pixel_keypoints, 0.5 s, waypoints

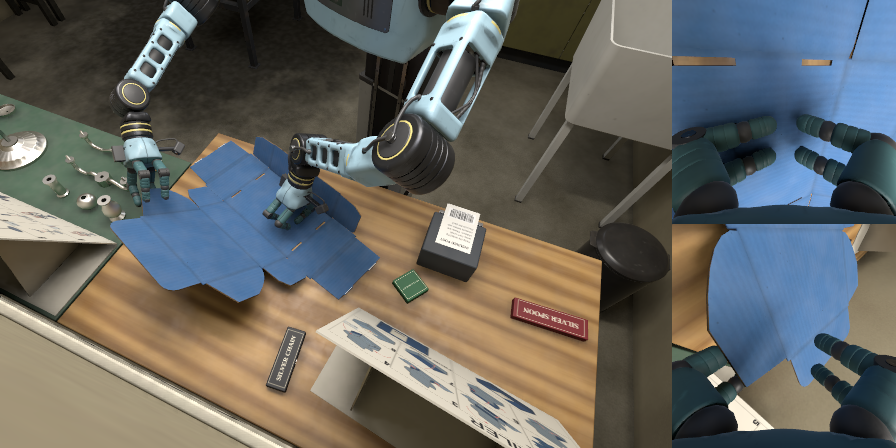R -392 -46 792, 20 98 4, 62 -9 -78, 58, tips 19 -37 119, 19 37 119, -19 37 119, -19 -37 119. L -124 1 924, -31 72 62, -60 36 -71, 16, tips 19 18 109, 19 -14 105, -19 -15 107, -19 18 109. Base. Camera 776, 0 -54 -84

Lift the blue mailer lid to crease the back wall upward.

R320339488326429479351415521t499502499i500500501m500500500r500500500 L461445503444506498457495507t500500500i500487509m500493505r500500500 B500500500
